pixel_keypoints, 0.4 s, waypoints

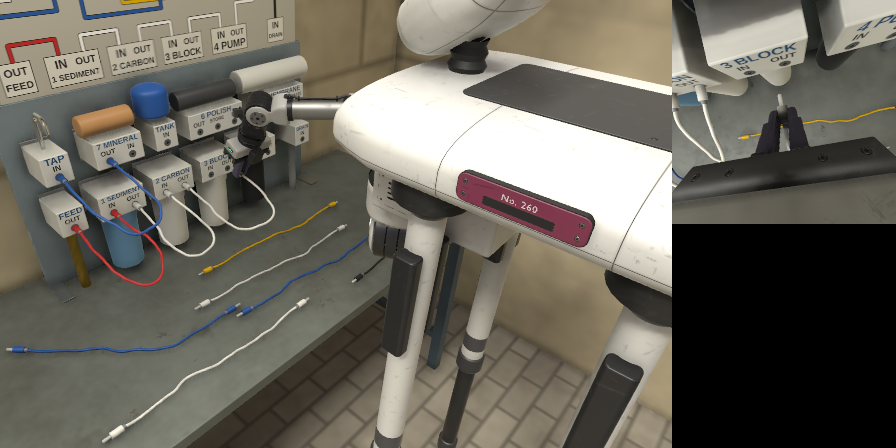R -257 -142 1342, -35 58 74, 69 -38 62, 13. Base. Camera 855, 3 -83 -55

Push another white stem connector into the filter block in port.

R412373505399421508404417502 B500500500
